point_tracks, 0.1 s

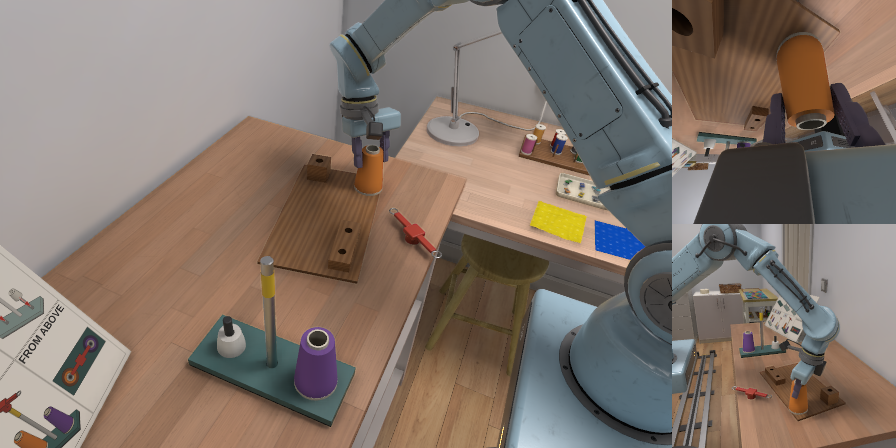R 47 -121 928, 5 88 47, 90 -25 37, 45. Camera 587, 6 -76 -65
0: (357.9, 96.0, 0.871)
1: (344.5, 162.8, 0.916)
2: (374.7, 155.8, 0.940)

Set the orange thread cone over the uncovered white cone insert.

0: (356.7, 93.6, 0.863)
1: (344.1, 161.0, 0.908)
2: (372.9, 154.3, 0.931)
